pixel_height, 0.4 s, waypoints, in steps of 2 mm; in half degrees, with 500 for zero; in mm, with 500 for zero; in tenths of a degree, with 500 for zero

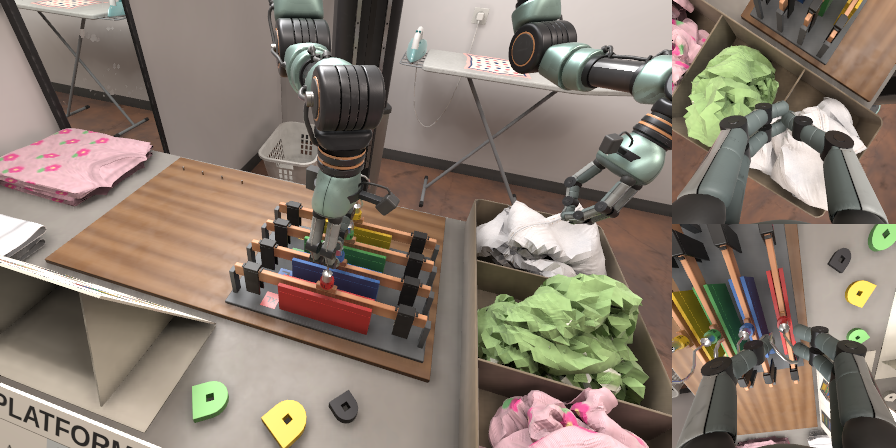R 20 379 390, -1 100 0, -42 -1 -91, 20, tips 0 -19 146, 12 18 147, -12 18 147. L 430 350 474, -41 91 -10, -23 1 97, 0, tips 0 6 144, 12 -3 146, -12 -3 146. Base. Camera 1397, 4 64 76, 100 -6 0

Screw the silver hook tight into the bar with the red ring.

R330249509499577500499t500500500i500500500m500500499 L571213523t500500500i500501500m500501500 B500500500
